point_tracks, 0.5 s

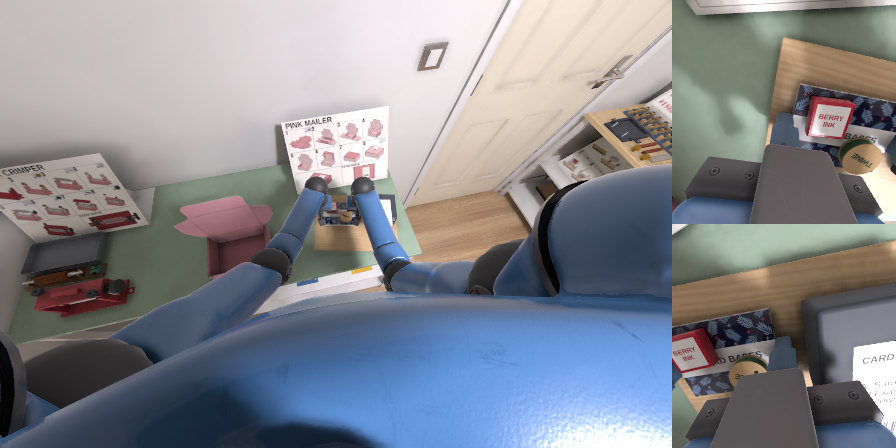R 91 -47 964, 1 32 95, 100 0 -1, 0. L -66 -47 964, -1 32 95, 100 1 1, 0. Base. Camera 1668, 0 -43 -90
0: (358.9, 200.1, 0.850)
1: (354.1, 211.9, 0.964)
2: (358.9, 211.9, 0.963)
10: (317.6, 199.9, 0.850)
11: (321.8, 211.8, 0.964)
12: (317.1, 211.8, 0.964)
base: (0.000, 0.000, 0.000)

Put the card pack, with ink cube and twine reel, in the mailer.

0: (358.2, 197.9, 0.836)
1: (353.1, 210.1, 0.950)
2: (357.9, 210.1, 0.949)
10: (318.3, 197.5, 0.835)
11: (322.8, 209.8, 0.949)
12: (317.9, 209.8, 0.949)
